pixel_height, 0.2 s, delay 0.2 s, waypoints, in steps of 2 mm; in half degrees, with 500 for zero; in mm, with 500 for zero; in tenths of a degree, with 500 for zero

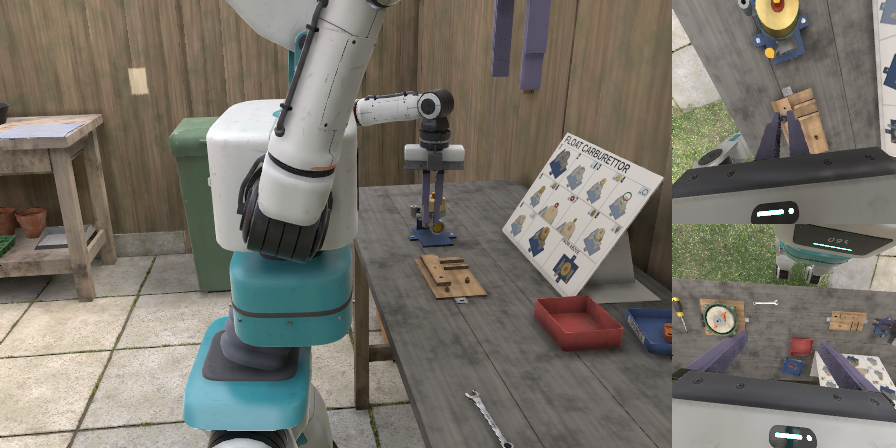R 241 95 828, 0 100 0, -1 0 100, 128. L 211 469 1289, -1 100 0, 99 1 -10, 12. Base. Camera 1437, -1 35 94, 100 2 0

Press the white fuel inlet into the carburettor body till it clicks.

R513072671500500500500 L418184503501439500488 B500500500
